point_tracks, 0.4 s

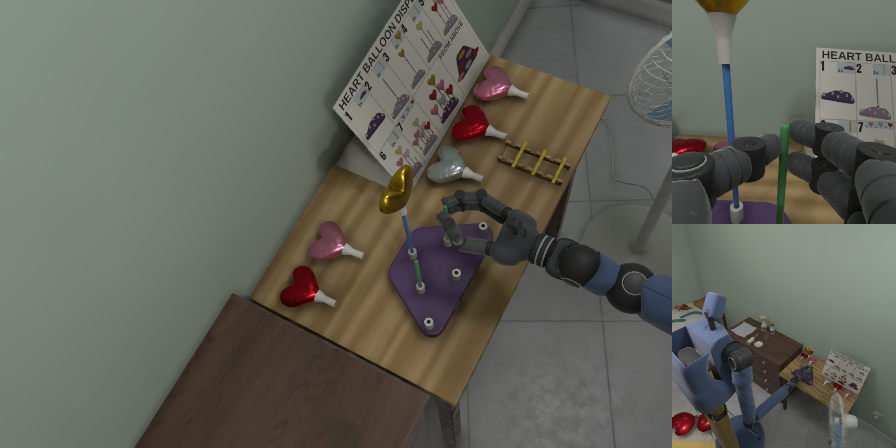R 222 -22 1483, -82 -37 44, 52 -80 30, 3, tips 0 -13 176, 15 12 178, -15 12 178. Base. Camera 1526, -16 -43 -89
0: (505.6, 234.8, 1.430)
1: (446.1, 216.5, 1.479)
2: (451.7, 207.2, 1.486)
3: (0.000, -0.013, 0.176)
4: (0.015, 0.012, 0.178)
5: (-0.015, 0.012, 0.178)
base: (0.000, 0.000, 0.000)

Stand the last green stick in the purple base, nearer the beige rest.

0: (505.4, 237.4, 1.440)
1: (446.7, 218.6, 1.490)
2: (451.5, 210.4, 1.496)
3: (0.000, -0.003, 0.171)
4: (0.015, 0.004, 0.175)
5: (-0.015, 0.004, 0.175)
